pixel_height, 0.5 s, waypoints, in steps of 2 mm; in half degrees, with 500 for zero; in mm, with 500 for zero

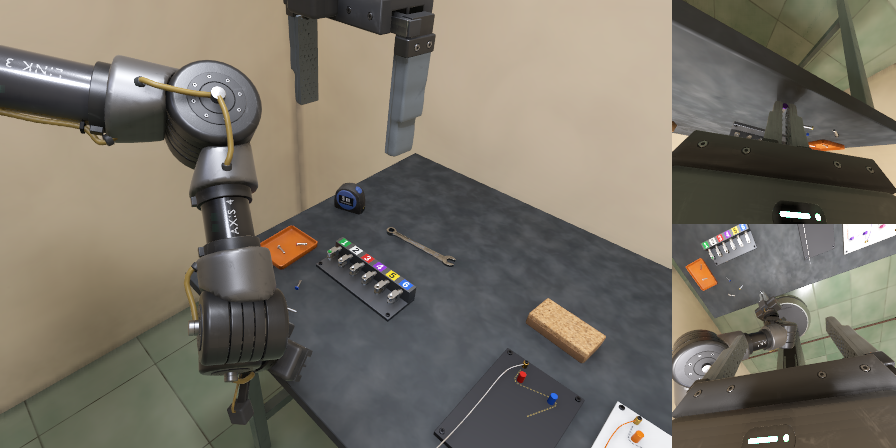R 12 142 334, 0 100 0, 61 0 -79, 110. L -64 594 412, 28 83 48, -87 1 49, 7. Camera 1420, 1 62 79, 100 -1 0

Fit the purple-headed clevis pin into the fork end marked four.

R347109639 L306309445481496475493
